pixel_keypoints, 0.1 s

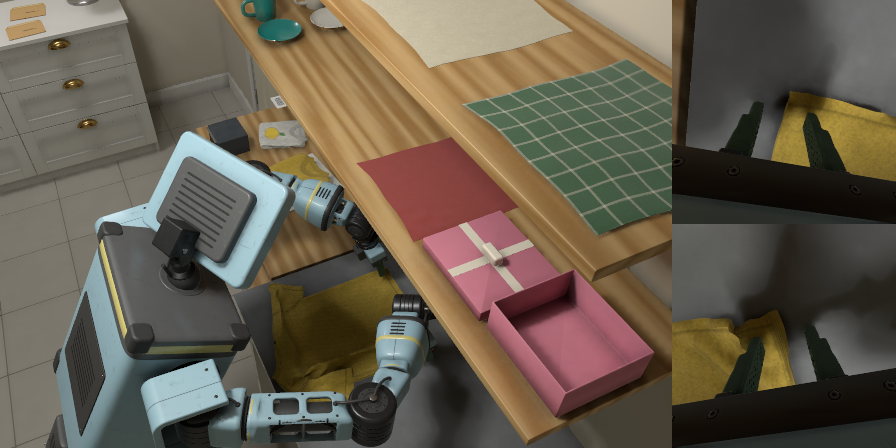R 226 323 1676, 26 60 76, 41 64 -65, 45. L 120 121 1881, 25 62 75, 41 63 -66, 44. Base. Camera 1449, -2 -71 -71

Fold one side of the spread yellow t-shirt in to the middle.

R578654502 L530526502544572504535553501 B500500500
